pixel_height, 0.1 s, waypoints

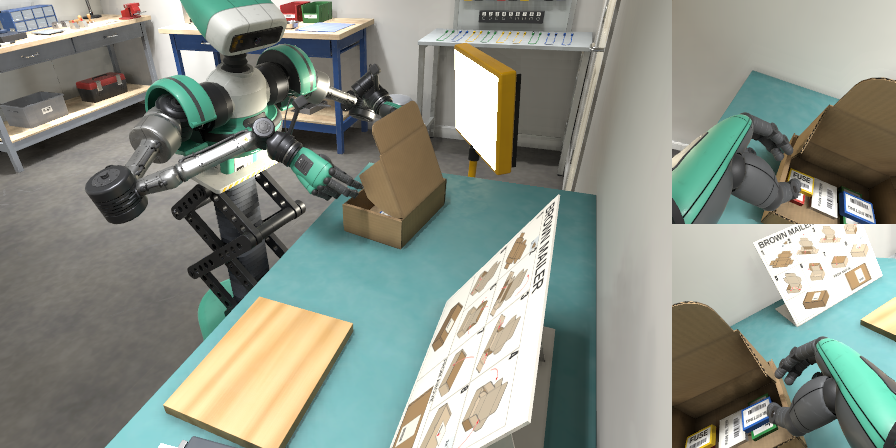R 11 476 938, 74 61 29, 33 4 -94, 30, tips 15 24 124, 24 69 126, 6 69 125, -10 40 66, -21 39 59. L 157 476 1145, -6 61 -79, -100 -7 3, 30, tips 15 -24 125, 24 -69 125, 6 -69 125, -10 -40 66, -22 -39 60. Base. Camera 616, -3 53 85, 100 5 0

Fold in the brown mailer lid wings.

R342184146498480501501t500500500i500500499m500500500r500500500l500500500 L409139145502521499501t500500500i500501500m500501500r500500500l501499499 B500500500
